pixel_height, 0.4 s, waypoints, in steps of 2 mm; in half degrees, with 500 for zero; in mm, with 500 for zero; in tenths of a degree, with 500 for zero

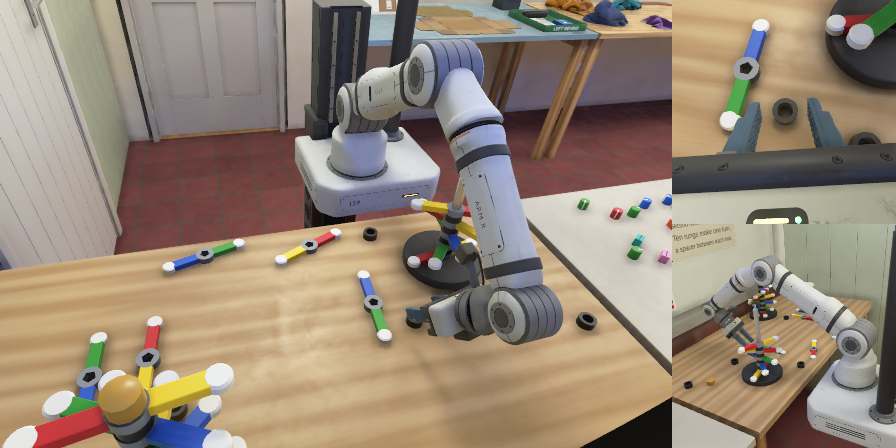R 188 578 492, -34 71 62, 88 0 48, 47. Base. Camera 1522, 3 63 78, 100 -5 0

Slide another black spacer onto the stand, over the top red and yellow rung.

R418313456
